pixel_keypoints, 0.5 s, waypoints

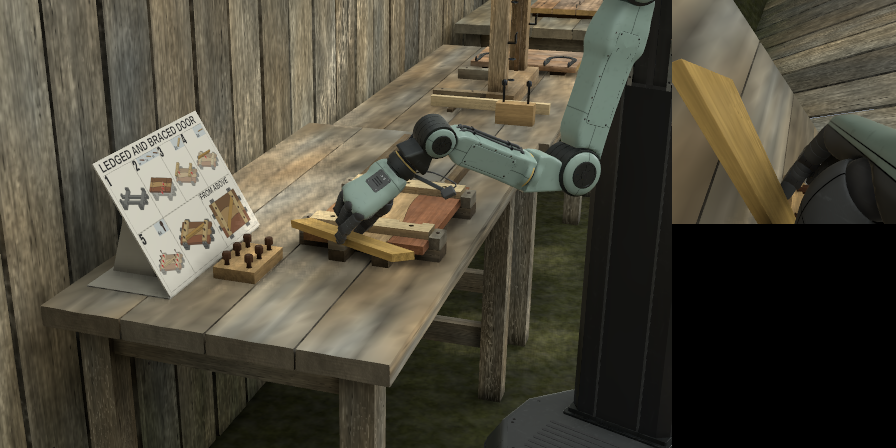R 29 20 2090, -37 61 70, -73 28 -63, 16, tips 20 32 148, 21 81 150, 8 54 76, -13 52 68. Base. Camera 870, -1 -93 -36

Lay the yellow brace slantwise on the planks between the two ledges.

R553408574545457573536461580t502524493i504476493m500500500r500499500 B500500500
